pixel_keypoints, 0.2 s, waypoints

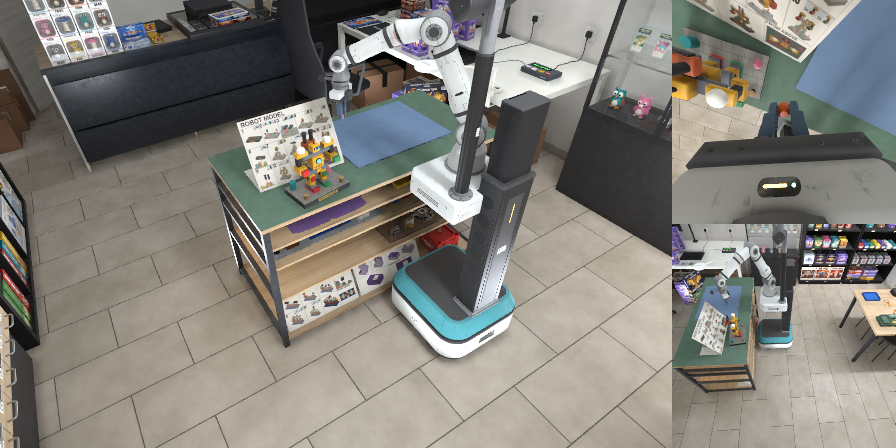R 23 -448 1816, 4 75 66, 47 -59 65, 17. Base. Camera 1120, -4 -76 -65

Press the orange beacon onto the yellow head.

R494301475493346479496342473 B500500500
